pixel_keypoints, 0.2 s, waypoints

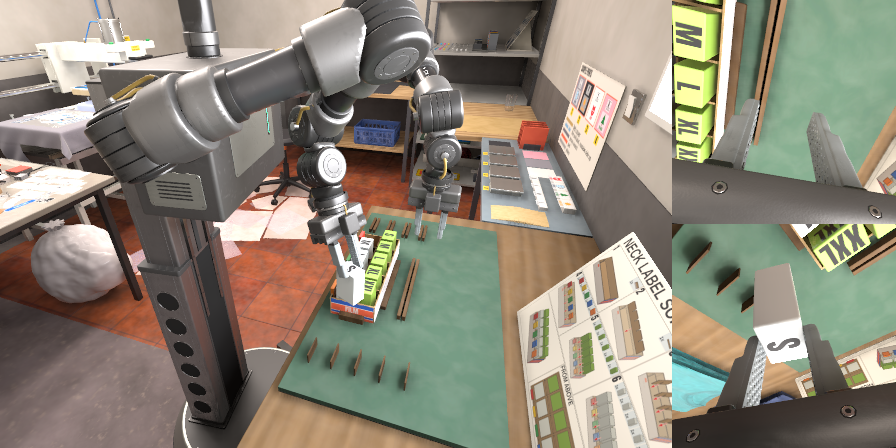R 29 88 738, 27 93 24, 71 -36 61, 33. L 225 17 881, 0 86 52, 94 17 -28, 42. Base. Camera 648, -1 -86 -51

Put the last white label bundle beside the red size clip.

R500464556519539585522531562 L622448494628519493601512494 B500500500
